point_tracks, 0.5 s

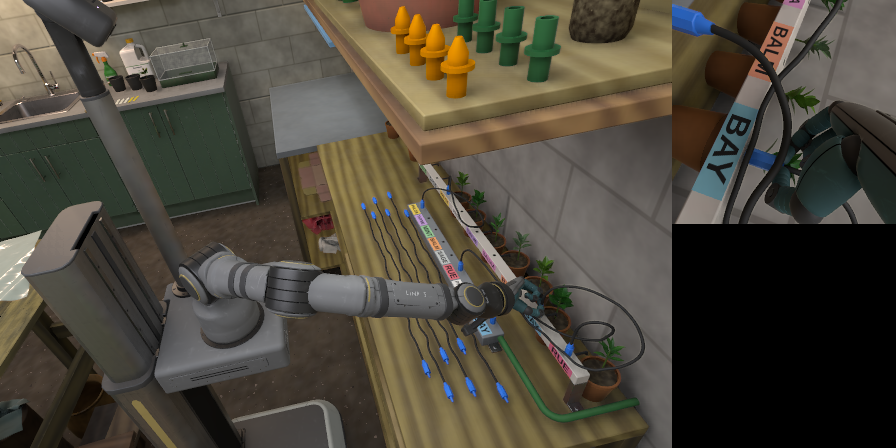R 428 169 838, 88 47 6, 33 -69 65, 0, tips 12 30 89, 16 46 92, 6 38 53. Base. Camera 814, -13 -79 -60
0: (493.5, 278.4, 0.830)
1: (543.5, 309.5, 0.831)
2: (543.5, 301.5, 0.844)
3: (0.012, 0.030, 0.089)
4: (0.016, 0.046, 0.092)
5: (0.006, 0.038, 0.053)
base: (0.000, 0.000, 0.000)

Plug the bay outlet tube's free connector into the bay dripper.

0: (491.8, 276.5, 0.831)
1: (541.6, 310.5, 0.827)
2: (541.5, 297.7, 0.849)
3: (0.015, 0.022, 0.090)
4: (0.015, 0.056, 0.091)
5: (0.005, 0.037, 0.063)
